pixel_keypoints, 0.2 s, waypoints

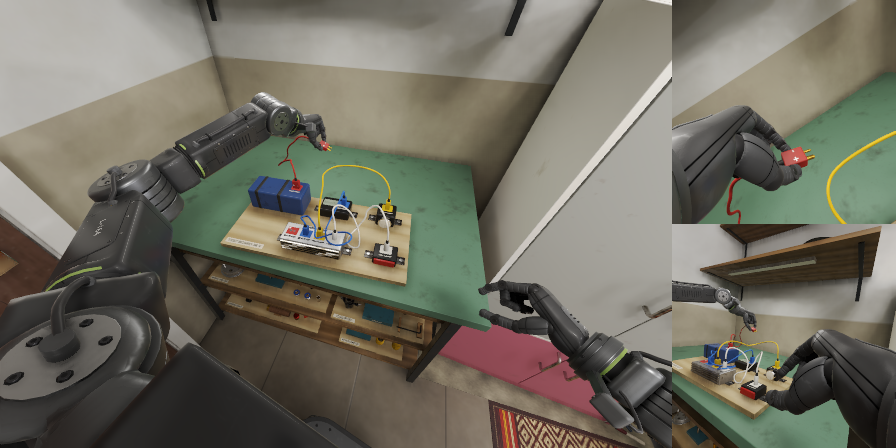R 246 127 410, -66 11 74, 6 -98 20, 11, tips 13 22 105, 13 56 105, 6 36 62, -8 34 56, -18 33 50. L -40 -229 714, 33 50 80, -32 86 -40, 8, tips 13 -24 104, 13 -52 106, 6 -38 53, -8 -36 47, -18 -35 43. Base. Head 29 46. Camera 544, 0 -70 -71

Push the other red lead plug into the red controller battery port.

R751630506649631504648596506t500500500i500500500m500500500l500500500 L467323505484383506487375501t500490497i501511497m500500501r500500500l501501501 B494499501
